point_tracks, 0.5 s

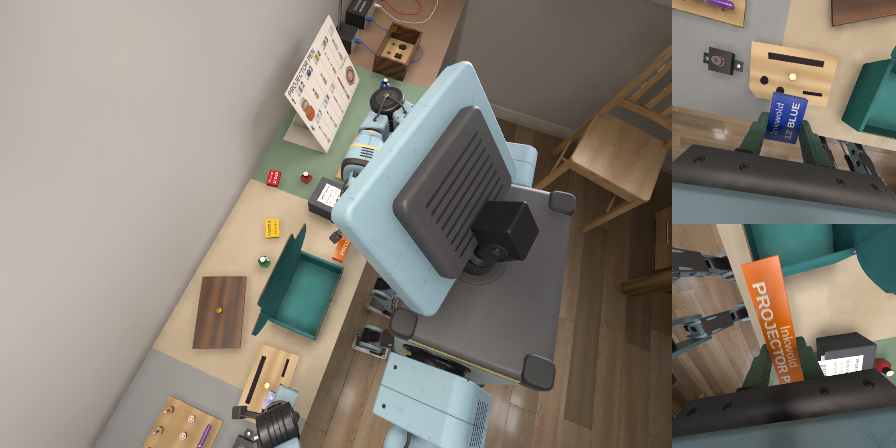R 42 24 1005, -4 38 92, -93 -36 11, 34. L -143 458 808, -15 33 93, 37 -85 36, 42. Base. Camera 1098, 3 -37 -93
0: (351.5, 215.3, 0.894)
1: (356.4, 233.9, 1.002)
2: (340.4, 227.7, 1.008)
10: (277.6, 415.7, 0.697)
11: (283.5, 391.9, 0.820)
12: (272.8, 418.0, 0.797)
base: (0.000, 0.000, 0.000)

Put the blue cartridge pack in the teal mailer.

0: (332.1, 254.0, 0.867)
1: (337.1, 267.9, 0.976)
2: (324.9, 263.0, 0.980)
10: (277.0, 416.4, 0.697)
11: (281.9, 395.1, 0.817)
12: (273.5, 415.5, 0.800)
